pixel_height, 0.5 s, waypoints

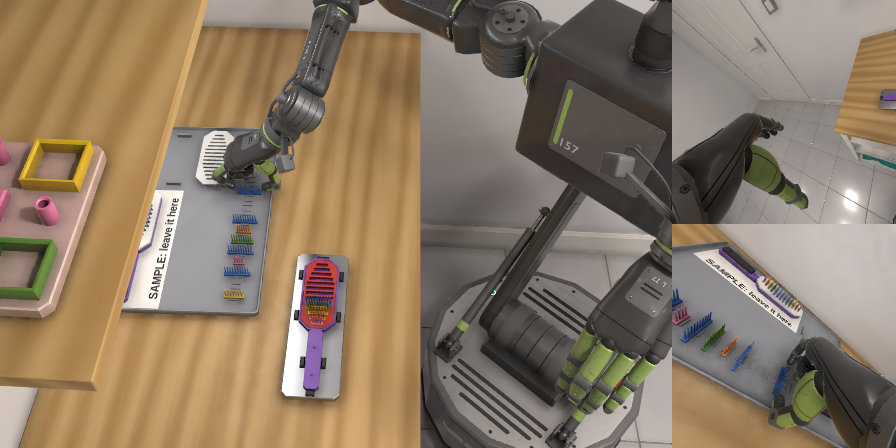R -175 1074 918, -1 100 0, -100 -1 5, 30, tips 16 16 107, 16 78 108, 6 43 74, -10 40 66, -22 39 59. L 277 736 394, 0 100 0, 70 0 71, 96, tips 15 12 123, 21 -106 124, 4 -106 125, -13 -107 122, -28 -104 102. Base. Camera 1087, -1 79 61, 100 1 0

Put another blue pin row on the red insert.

R248189013500500500493t500504499i500494500m500500498r500500498l500500499 L598351352500500500500 B500500500
